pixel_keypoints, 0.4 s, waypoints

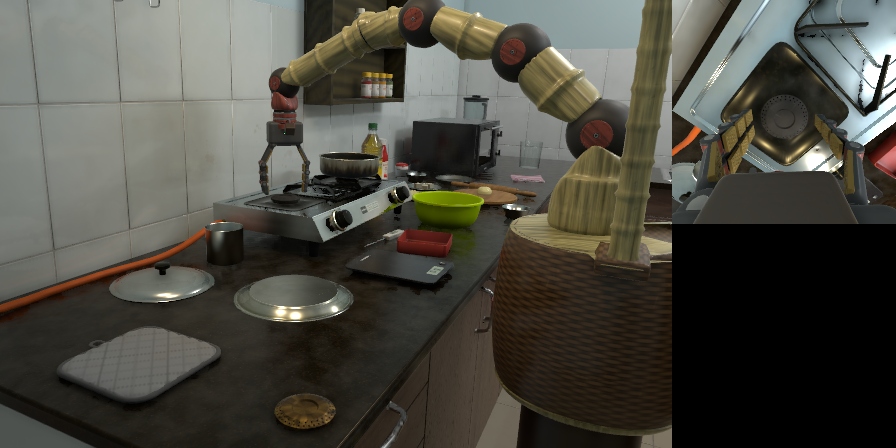R -140 -99 1514, -2 97 24, 96 -6 29, 96. Base. Camera 425, 2 -97 -25

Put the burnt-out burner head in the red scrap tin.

R448389503430456504467453503 B500500500
